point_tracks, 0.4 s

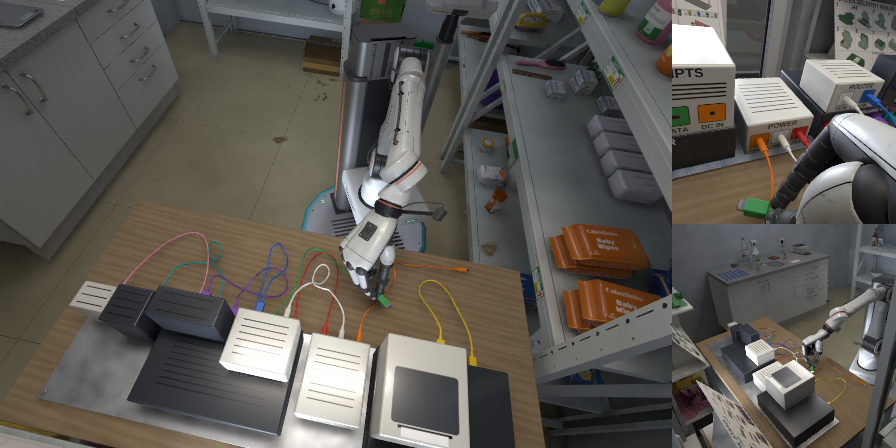R 98 161 805, 17 80 58, -79 46 -40, 0, tips 22 57 177, 24 78 178, 9 64 89, -14 60 80, -31 59 72. Base. Camera 810, 5 -57 -82
0: (369.7, 252.3, 0.735)
1: (378.3, 286.9, 0.809)
2: (372.2, 291.3, 0.801)
3: (0.022, 0.057, 0.177)
4: (0.024, 0.078, 0.178)
5: (0.009, 0.064, 0.089)
6: (-0.014, 0.060, 0.080)
7: (-0.031, 0.059, 0.072)
base: (0.000, 0.000, 0.000)

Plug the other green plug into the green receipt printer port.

0: (377.4, 244.7, 0.718)
1: (383.6, 283.5, 0.786)
2: (376.5, 286.9, 0.780)
3: (0.023, 0.075, 0.170)
4: (0.026, 0.061, 0.172)
5: (0.009, 0.064, 0.088)
6: (-0.015, 0.060, 0.080)
7: (-0.030, 0.059, 0.073)
